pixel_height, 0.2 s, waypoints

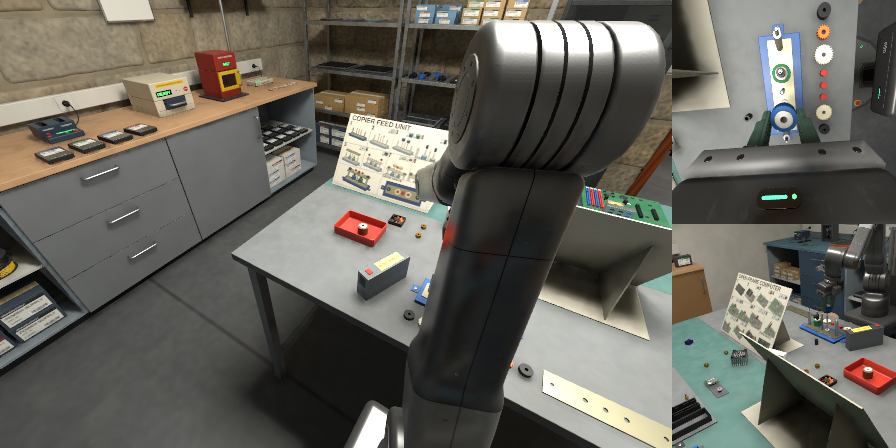R 297 488 475, 18 98 -11, -54 0 -84, 35. Base. Camera 625, 0 61 80, 100 0 0

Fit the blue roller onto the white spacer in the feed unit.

R461270126500500500490 B500500500
